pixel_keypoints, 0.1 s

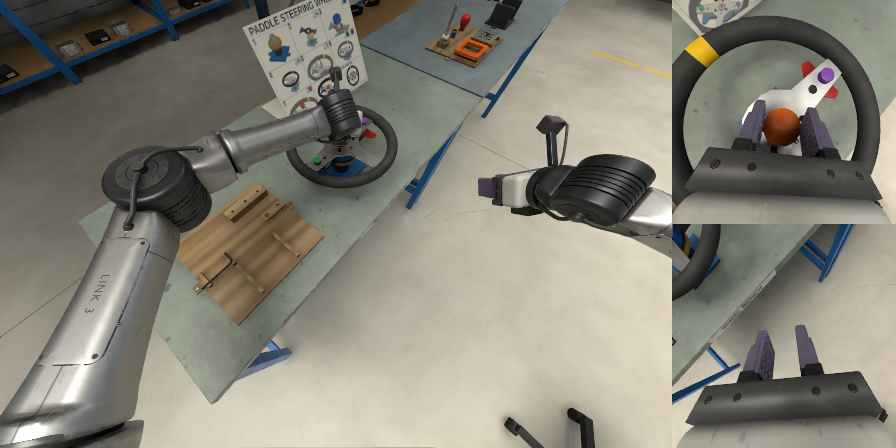R 330 -81 470, -13 -21 97, 98 -19 9, 29. L 17 -258 607, 6 -27 96, 100 7 -4, 44. Base. Head 0 63. Camera 567, 0 -45 -89

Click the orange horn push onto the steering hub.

R716446500 L502346507515359506494357505 B500500500
